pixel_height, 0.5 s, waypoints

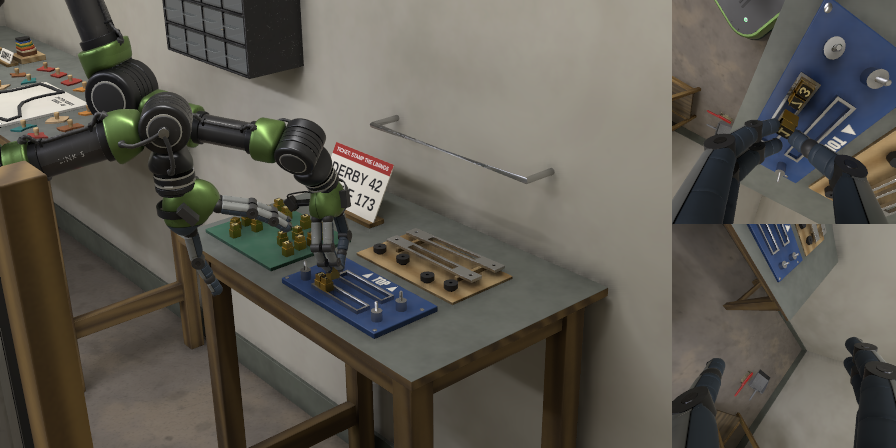R -161 659 1375, 67 74 6, 74 -67 7, 126, tips 0 -75 146, 12 74 147, -12 74 147. L -35 818 1655, 9 97 -23, 46 16 87, 6, tips 0 13 145, 12 -13 146, -12 -8 145. Base. Camera 888, -2 41 91, 100 4 0

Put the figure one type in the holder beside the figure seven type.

R247253229i500500500m500500500 L335267059501501500494t500495498i500507497m500500500 B500500500
